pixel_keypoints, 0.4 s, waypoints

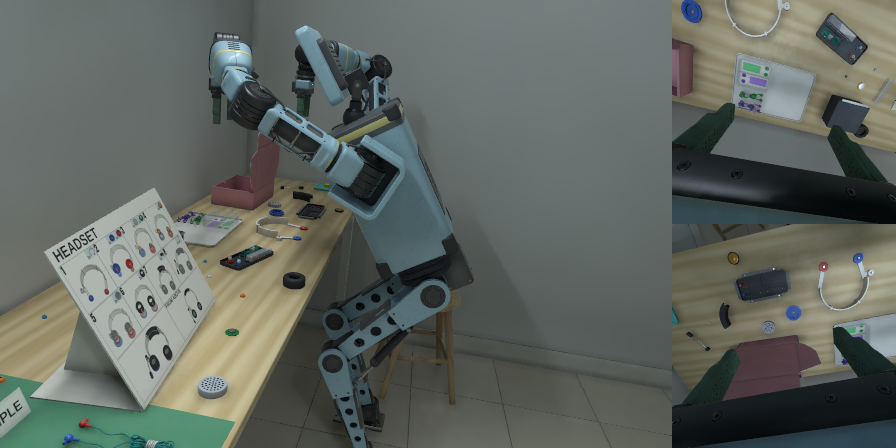R -119 -393 1883, -10 95 30, -13 29 -95, 110. L -339 -321 1583, -10 95 30, -13 29 -95, 110. Base. Camera 586, 10 -95 -30

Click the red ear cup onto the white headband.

R469285500 L389280500 B516484506
